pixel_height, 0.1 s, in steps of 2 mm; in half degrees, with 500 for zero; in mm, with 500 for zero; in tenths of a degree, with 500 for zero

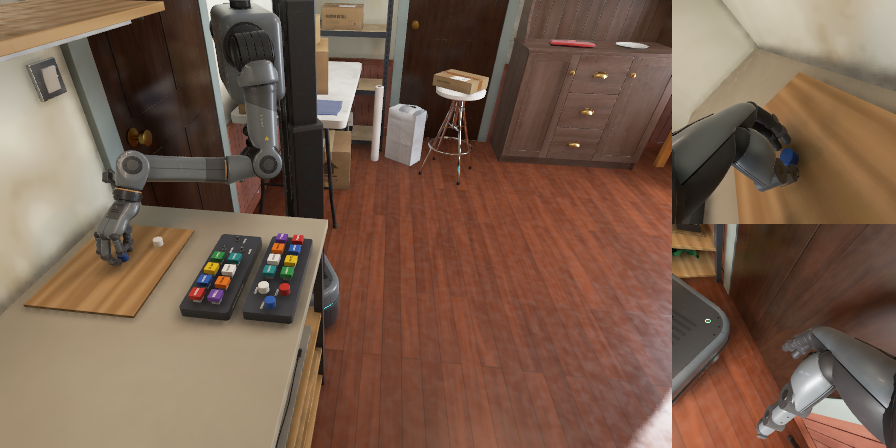R -395 900 1676, 23 97 8, -90 25 -35, 96, tips 17 -13 122, 29 106 123, 6 107 125, -18 107 121. L -535 638 767, 0 100 -1, 28 1 96, 33, tips 17 -22 123, 26 -71 125, 6 -71 124, -13 -40 67. Base. Camera 1468, 0 58 82, 100 -1 0

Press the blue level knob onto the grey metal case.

R251173284 L120253414500500500499t500500500i500500500m500500500r500500500 B500500500
